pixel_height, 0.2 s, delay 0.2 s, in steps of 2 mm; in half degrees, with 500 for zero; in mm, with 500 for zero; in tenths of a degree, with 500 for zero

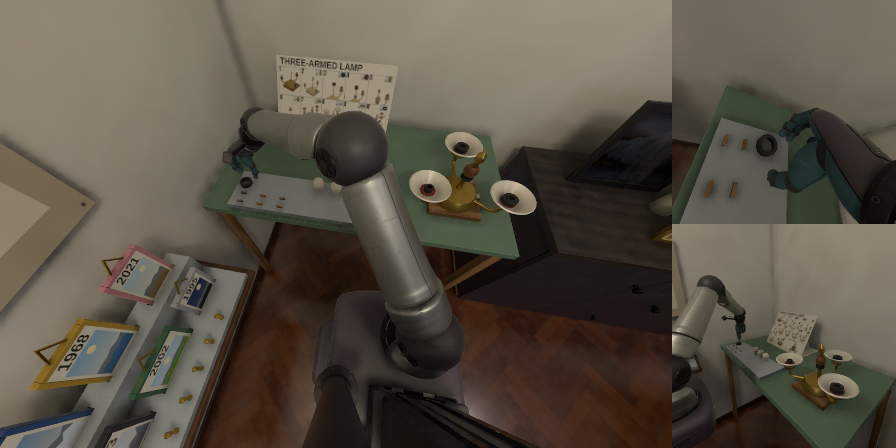R -296 563 525, 1 100 -1, -88 1 47, 53, tips 15 13 124, 23 80 125, 6 80 126, -10 40 66, -21 39 60. Base. Camera 1426, 0 87 50, 100 0 0

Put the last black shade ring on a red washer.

R240172426500500501501t500499501i500500500m500500500r500500500l500500500 B500500500
